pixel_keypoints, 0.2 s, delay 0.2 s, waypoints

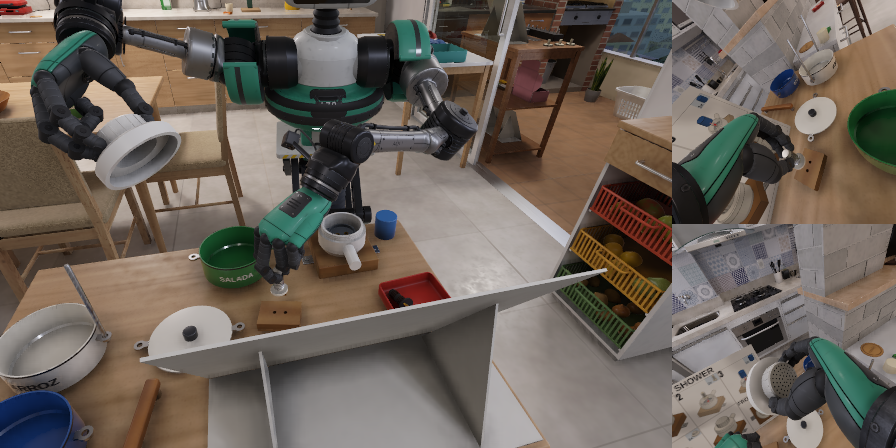R -235 -98 407, 66 75 7, -51 51 -69, 50, tips 14 14 124, 24 79 125, 6 80 125, -10 43 56, -22 42 51. L -89 72 578, -11 86 51, 69 -30 66, 6, tips 15 -36 124, 25 -57 126, 6 -56 125, -10 -42 57, -22 -41 52. Base. Camera 508, 2 -81 -59

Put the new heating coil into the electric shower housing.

R209235495309351486263377511t502527495i499488498m499487497r500500500l501499501 L467384510468491506458496513t503488496i498507498m500504499r501500500l501501502 B501500500
